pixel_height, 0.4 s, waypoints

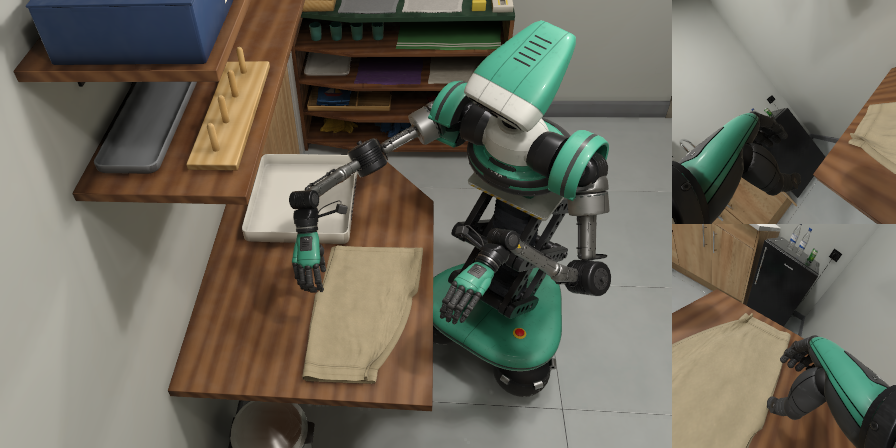R -145 1408 1180, 15 99 -7, -14 -5 -99, 57, tips 15 11 124, 21 83 126, 4 83 125, -12 84 122, -28 86 109. L 188 1352 1006, -37 83 -42, 52 56 65, 57, tips 15 -11 124, 21 -83 125, 4 -83 126, -12 -83 122, -27 -84 110. Base. Camera 1552, -5 71 70, 100 7 0

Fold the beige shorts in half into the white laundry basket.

R321283123500499500529t500485500i500514500m500514500r500514500l500510497 L432302180518485493529t500515500i500486500m500486500r500486500l500488497 B500500500
